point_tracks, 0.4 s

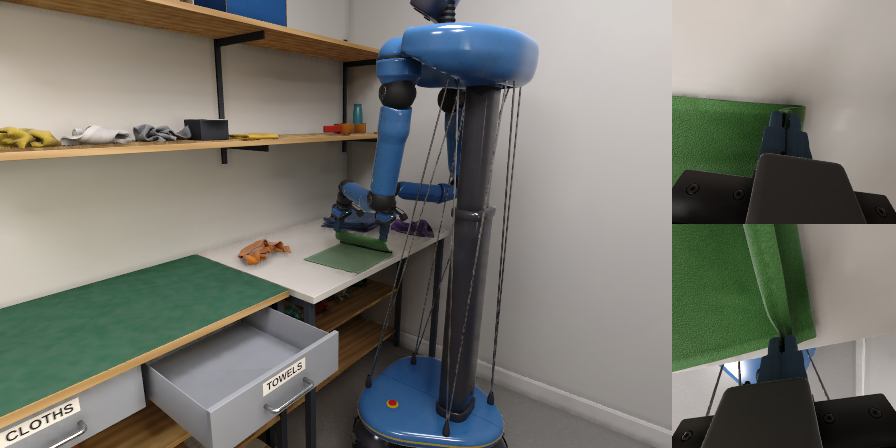R 203 56 1729, -7 88 46, 59 -34 73, 4. L 8 21 1862, -19 79 58, 62 -36 69, 5. Base. Camera 1383, 1 -97 -25
0: (385.9, 210.9, 1.674)
1: (381.1, 237.1, 1.721)
2: (383.9, 235.1, 1.738)
10: (341.9, 206.4, 1.792)
11: (338.5, 226.6, 1.870)
12: (335.1, 228.7, 1.853)
base: (0.000, 0.000, 0.000)

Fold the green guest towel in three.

0: (381.1, 219.1, 1.656)
1: (377.4, 245.2, 1.704)
2: (380.0, 243.1, 1.720)
10: (337.0, 213.8, 1.774)
11: (334.5, 233.8, 1.854)
12: (331.1, 236.3, 1.835)
